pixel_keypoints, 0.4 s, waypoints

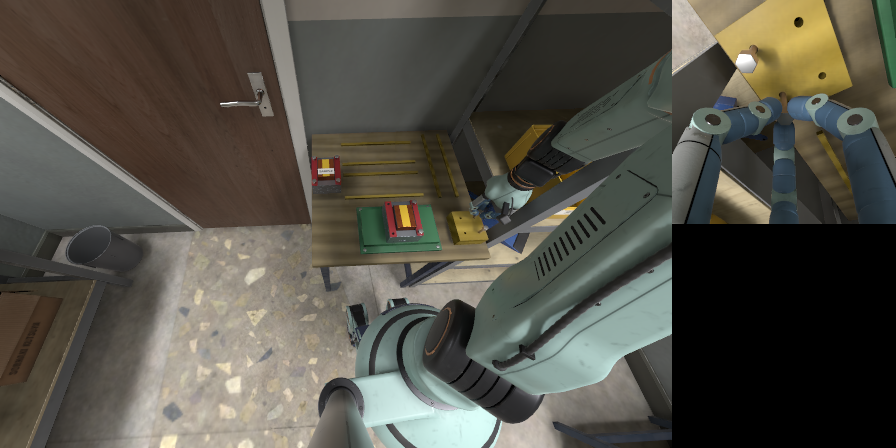R 414 -36 639, 0 41 91, -56 -75 34, 8, tips 0 -11 146, 10 6 146, -11 7 146. Base. Camera 1492, 0 -42 -91

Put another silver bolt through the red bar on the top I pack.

R683433439655478447644465453t500521487i475486481m525485481 B500500500
